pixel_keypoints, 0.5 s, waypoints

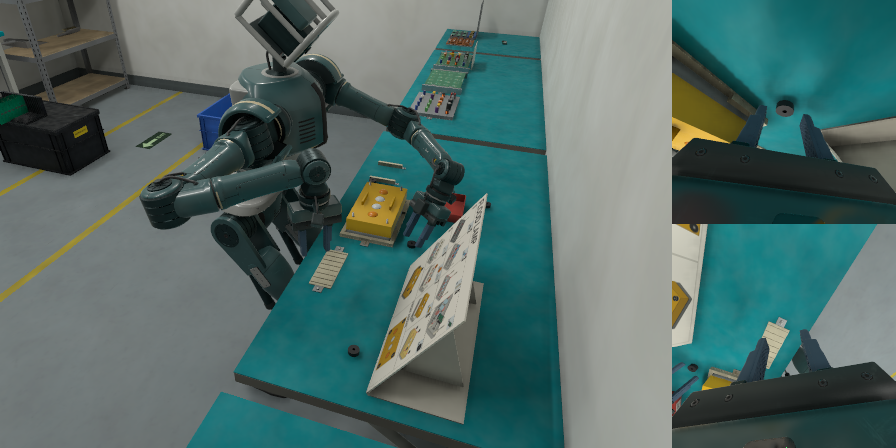R -48 54 1096, -1 82 57, -94 19 -28, 44. L 218 39 1340, -40 85 34, 46 51 -73, 48. Base. Camera 826, 2 -82 -57

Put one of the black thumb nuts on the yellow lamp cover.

L594471506582535506568516505 B500500500
